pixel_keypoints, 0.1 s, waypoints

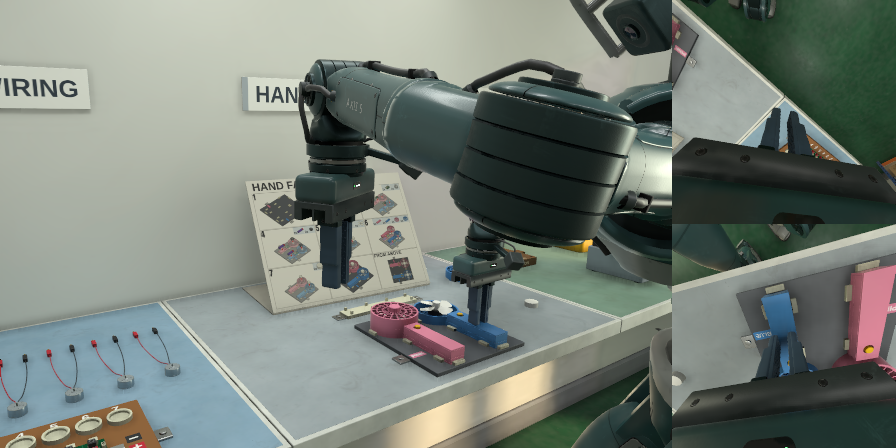R 267 173 976, -2 98 22, -83 11 -54, 12. L 0 59 605, -2 98 21, -45 18 -87, 12. Base. Camera 417, 1 -98 -21

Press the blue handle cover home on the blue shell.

R645537498646627498634633498 L499422502492580502504569502 B501500500
